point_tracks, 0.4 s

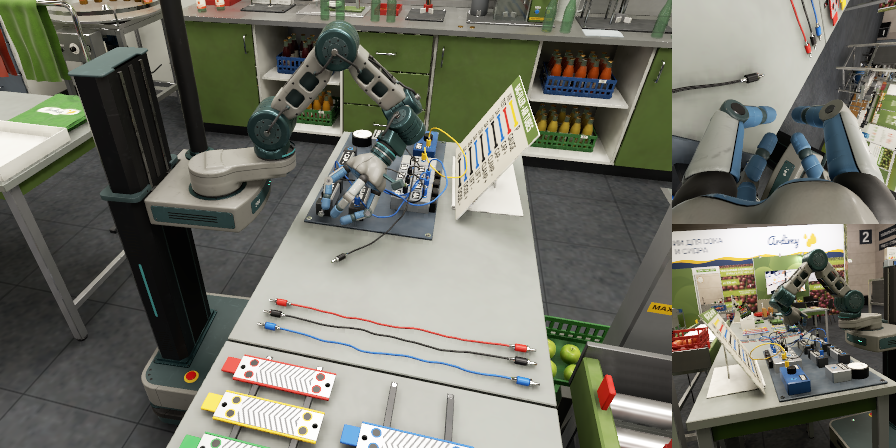R 1 -31 1121, -63 77 4, -77 -63 -4, 35, tips 0 -27 157, 27 0 158, 0 27 158, -27 0 157. Base. Camera 1584, -1 -81 -59
0: (367.6, 171.1, 1.117)
1: (344.5, 217.4, 1.122)
2: (326.7, 202.8, 1.120)
3: (0.000, -0.027, 0.157)
4: (0.027, 0.000, 0.158)
5: (0.000, 0.027, 0.158)
6: (-0.027, 0.000, 0.157)
base: (0.000, 0.000, 0.000)

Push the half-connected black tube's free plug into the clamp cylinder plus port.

0: (368.7, 175.1, 1.112)
1: (345.8, 221.7, 1.116)
2: (327.7, 207.0, 1.114)
3: (0.000, -0.027, 0.158)
4: (0.028, 0.000, 0.158)
6: (-0.027, 0.000, 0.158)
